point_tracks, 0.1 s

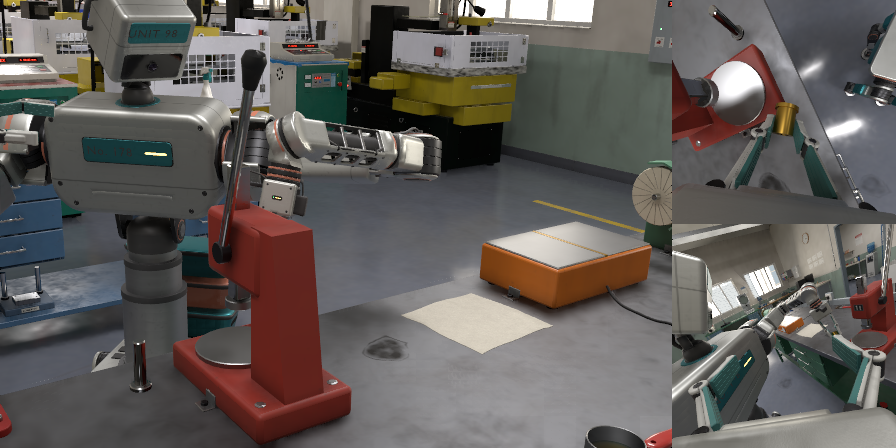R -561 -194 1503, 98 8 18, 12 46 -88, 144. L -131 99 1430, -18 98 2, 3 -2 100, 32. Camera 1493, 3 -96 -28
0: (-19.8, 116.9, 1.481)
1: (54.2, 109.2, 1.575)
2: (36.7, 138.6, 1.431)
10: (275.9, 212.8, 1.427)
11: (265.7, 275.5, 1.456)
12: (262.3, 277.9, 1.404)

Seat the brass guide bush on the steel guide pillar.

0: (-19.9, 116.9, 1.481)
1: (54.1, 109.2, 1.575)
2: (36.6, 138.6, 1.431)
10: (252.1, 208.6, 1.425)
11: (249.2, 273.2, 1.436)
12: (245.7, 273.8, 1.416)
